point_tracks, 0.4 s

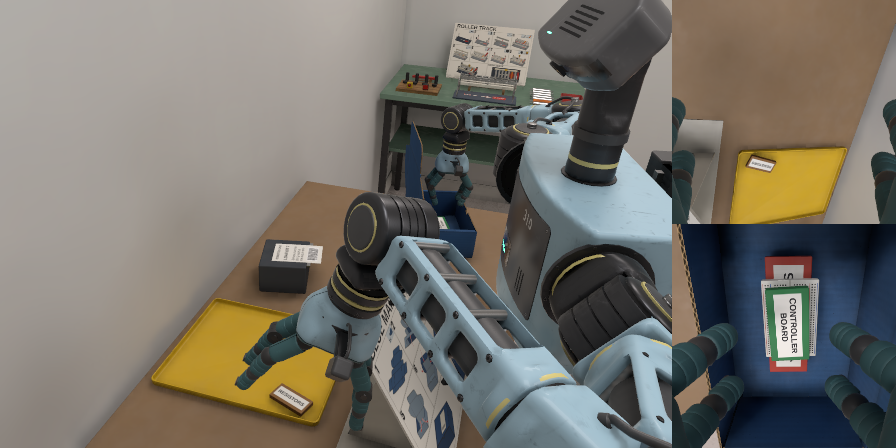R 297 -70 1513, -4 88 48, -100 -3 -3, 52, tips 19 -34 131, 19 34 131, -19 34 131, -19 -34 131. L -34 181 626, -39 79 47, -92 -38 -12, 112, tips 18 66 131, 19 -65 131, -19 -66 131, -19 66 131. Base. Camera 795, 4 -87 -49
0: (451.9, 155.1, 1.455)
1: (459.0, 197.3, 1.514)
2: (432.2, 196.5, 1.512)
3: (0.019, -0.034, 0.131)
4: (0.019, 0.034, 0.131)
5: (-0.019, 0.034, 0.131)
6: (-0.019, -0.034, 0.131)
10: (346.9, 308.0, 0.569)
11: (248.4, 365.5, 0.618)
12: (358.4, 406.1, 0.633)
13: (0.018, 0.066, 0.131)
14: (0.019, -0.065, 0.131)
15: (-0.019, -0.066, 0.131)
16: (-0.019, 0.066, 0.131)
base: (0.000, 0.000, 0.000)

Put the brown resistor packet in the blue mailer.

0: (463.4, 129.3, 1.349)
1: (472.7, 178.4, 1.390)
2: (443.4, 177.6, 1.387)
4: (0.019, 0.035, 0.131)
5: (-0.019, 0.035, 0.131)
6: (-0.019, -0.035, 0.131)
10: (347.1, 308.1, 0.568)
11: (248.6, 365.5, 0.617)
12: (358.7, 406.2, 0.633)
13: (0.018, 0.066, 0.132)
14: (0.019, -0.066, 0.131)
